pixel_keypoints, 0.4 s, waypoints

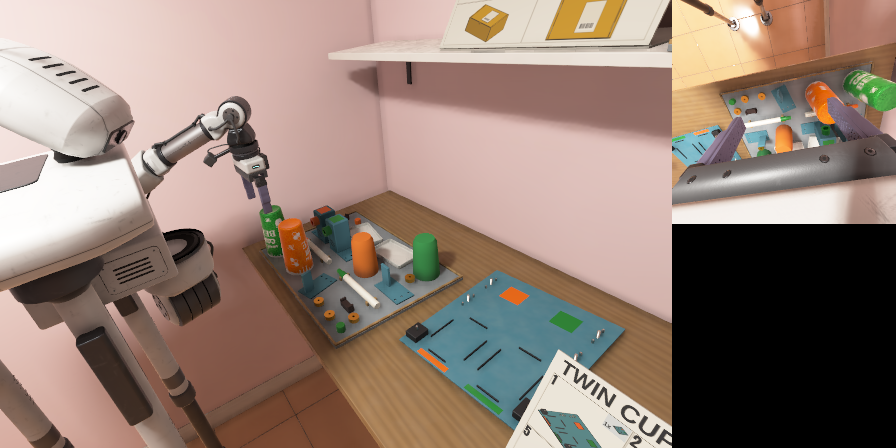R -197 -59 976, 15 87 48, -51 -35 79, 110. Base. Camera 1508, -15 -87 -48

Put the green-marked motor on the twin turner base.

R410397500 B552427493
